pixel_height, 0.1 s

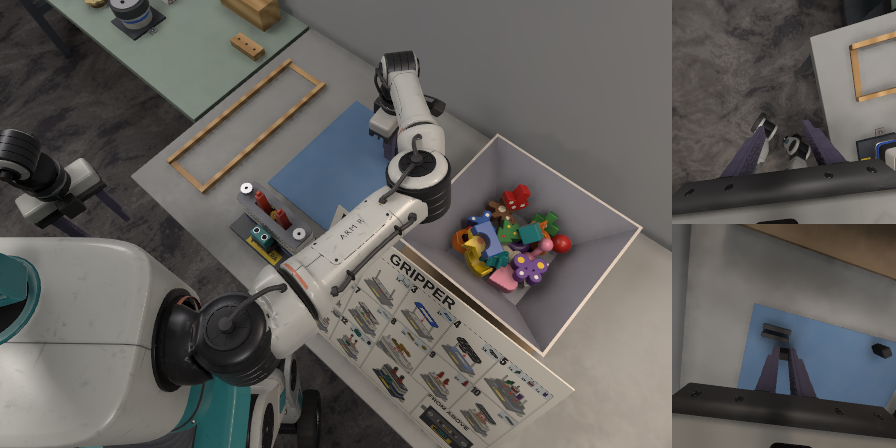R 74 875 596, 0 100 0, -58 0 -81, 17. L -521 781 374, 0 100 0, 76 0 65, 70. Base. Camera 900, -6 90 42, 100 7 0

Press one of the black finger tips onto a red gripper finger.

R391147040500500500483 B500500500
